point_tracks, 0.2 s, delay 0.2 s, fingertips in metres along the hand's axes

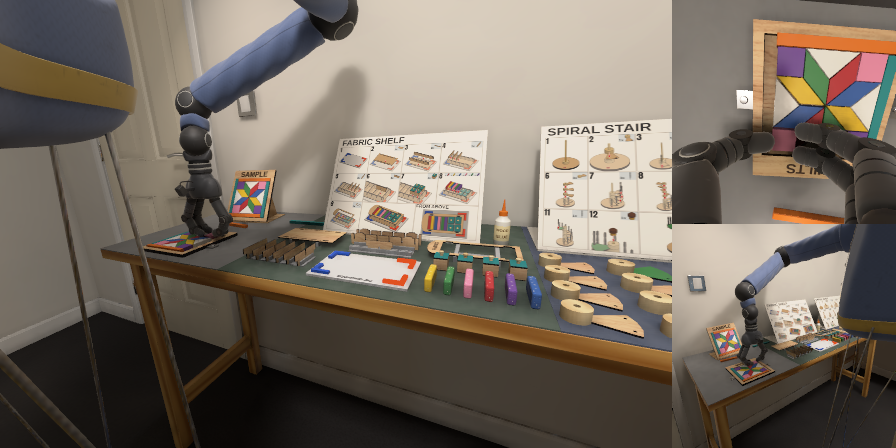R -361 32 869, 5 96 26, -90 -7 42, 22, tips 0 -23 159, 15 22 160, -15 22 160. Camera 254, -5 -96 -26
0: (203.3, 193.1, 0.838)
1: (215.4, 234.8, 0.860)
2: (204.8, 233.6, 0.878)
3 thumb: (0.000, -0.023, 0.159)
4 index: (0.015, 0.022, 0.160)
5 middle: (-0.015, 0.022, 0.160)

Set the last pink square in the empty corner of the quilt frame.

0: (203.2, 191.6, 0.836)
1: (216.1, 233.4, 0.859)
2: (204.4, 232.2, 0.878)
3 thumb: (0.000, -0.025, 0.159)
4 index: (0.015, 0.024, 0.160)
5 middle: (-0.015, 0.024, 0.160)
